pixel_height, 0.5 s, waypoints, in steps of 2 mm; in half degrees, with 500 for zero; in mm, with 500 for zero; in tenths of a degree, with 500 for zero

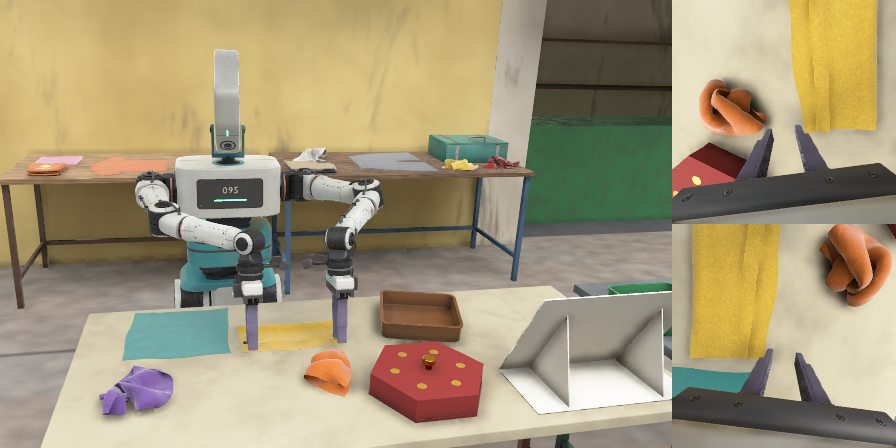R -187 760 1387, 4 99 -16, 22 -17 -96, 40. L 36 758 1435, 4 98 -17, -21 18 96, 40. Base. Camera 1606, 1 30 95, 100 -4 0

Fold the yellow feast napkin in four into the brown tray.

R250336424503500501500 L336330424504499501500
